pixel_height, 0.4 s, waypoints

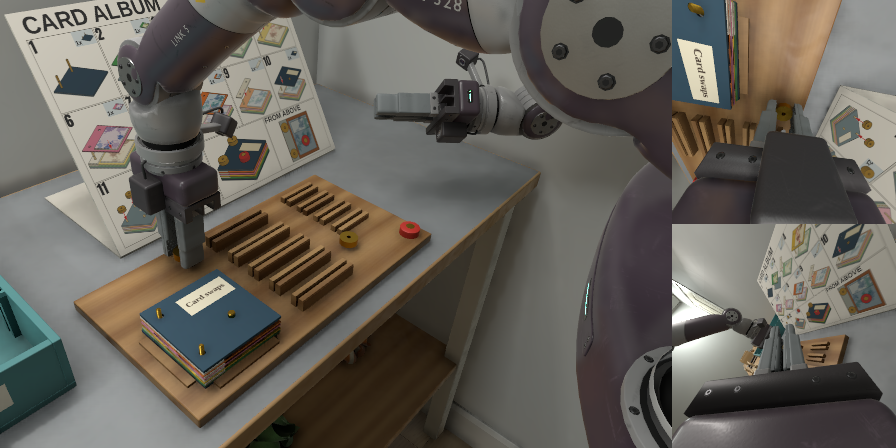R 87 302 703, -100 0 -9, -6 70 71, 8. L -157 417 507, 0 100 0, -77 0 64, 23. Base. Camera 450, 4 59 81, 100 -7 0

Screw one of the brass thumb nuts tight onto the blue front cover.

R382106148500500500501 L172235082500443500477 B500500500
